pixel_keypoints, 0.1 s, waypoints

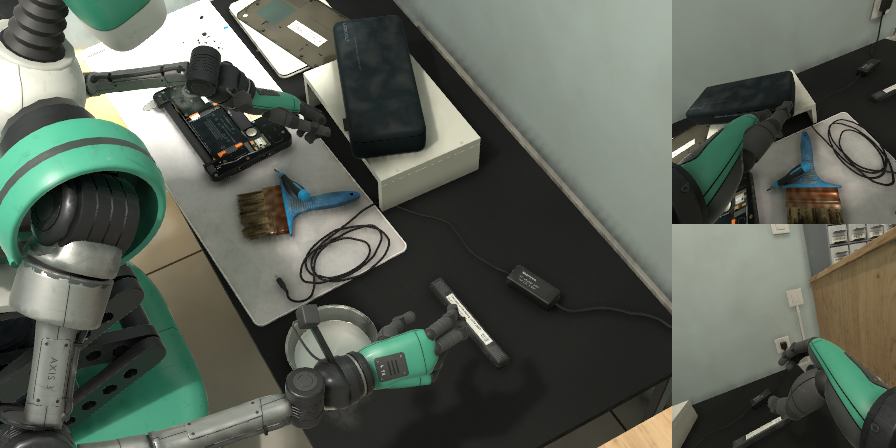R 129 128 1371, 41 -35 84, 88 -8 -47, 50, tips 15 15 124, 24 79 125, 6 79 125, -10 41 66, -22 39 59. L -73 -124 1716, 20 80 56, -86 42 -28, 0, tips 65 -96 80, 23 -80 105, 5 -84 111, -13 -78 106, -32 -68 91. Camera 1412, -6 -60 -79

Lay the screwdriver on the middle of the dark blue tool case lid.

R568719463591680466638680459t500500500i500500500m500500500r500500500l500500500 L445324503450413509460406510t500500500i500500500m500500500r499499500l500500500
